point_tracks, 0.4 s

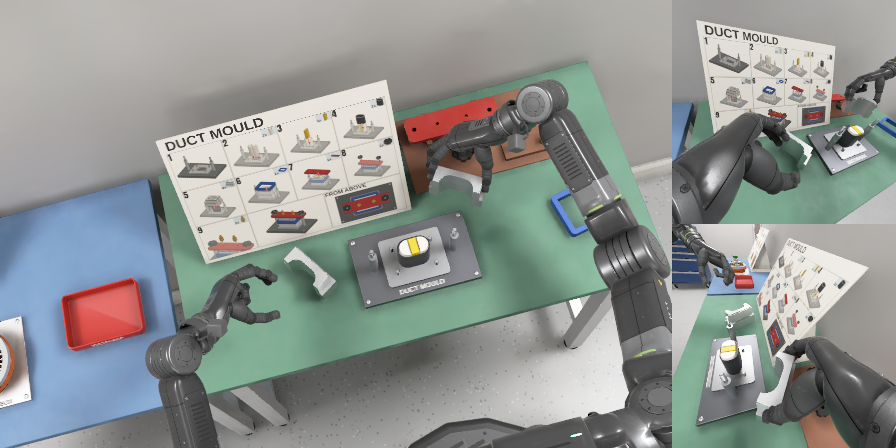R 226 -85 1627, -9 73 67, -94 -29 19, 84, tips 16 -3 124, 23 96 125, 6 96 125, -10 43 56, -22 42 51. L -117 129 1568, 79 9 61, 16 92 -35, 49, tips 15 -15 125, 24 -79 126, 6 -79 125, -10 -40 66, -21 -39 60. Base. Camera 1641, -10 -34 -94
0: (470.5, 124.4, 1.546)
1: (485.1, 185.1, 1.617)
2: (430.7, 169.3, 1.637)
3: (0.016, -0.003, 0.124)
4: (0.023, 0.096, 0.125)
5: (0.006, 0.096, 0.125)
6: (-0.010, 0.043, 0.056)
7: (-0.022, 0.042, 0.051)
10: (210.2, 293.2, 1.495)
11: (272.0, 314.6, 1.556)
12: (266.6, 277.5, 1.580)
13: (0.015, -0.015, 0.125)
14: (0.024, -0.079, 0.126)
15: (0.006, -0.079, 0.125)
16: (-0.010, -0.040, 0.066)
17: (-0.021, -0.039, 0.060)
base: (0.000, 0.000, 0.000)

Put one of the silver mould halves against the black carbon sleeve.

0: (402.0, 157.9, 1.545)
1: (431.1, 207.1, 1.621)
2: (383.0, 213.7, 1.624)
3: (0.018, 0.037, 0.122)
4: (0.022, 0.073, 0.125)
5: (0.006, 0.076, 0.124)
6: (-0.010, 0.042, 0.056)
7: (-0.021, 0.042, 0.051)
10: (209.5, 293.6, 1.495)
11: (271.4, 314.9, 1.556)
12: (266.0, 277.9, 1.580)
13: (0.015, -0.014, 0.125)
